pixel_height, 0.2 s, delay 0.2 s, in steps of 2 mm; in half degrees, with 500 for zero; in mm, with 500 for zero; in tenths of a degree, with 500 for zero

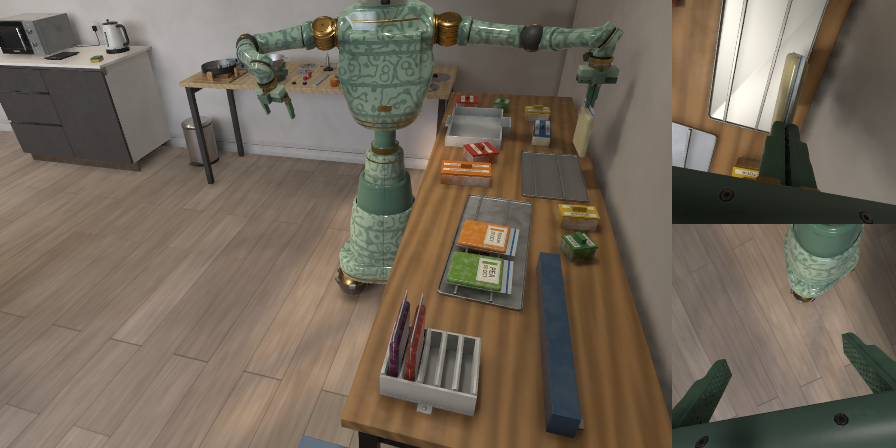R -251 608 1707, 18 94 29, 85 0 -53, 110. L 818 555 1491, 0 100 -1, 97 0 -24, 2. Base. Camera 1702, -3 55 83, 100 6 0

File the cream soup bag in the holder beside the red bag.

R279112547 L589102574500500500498 B541500484
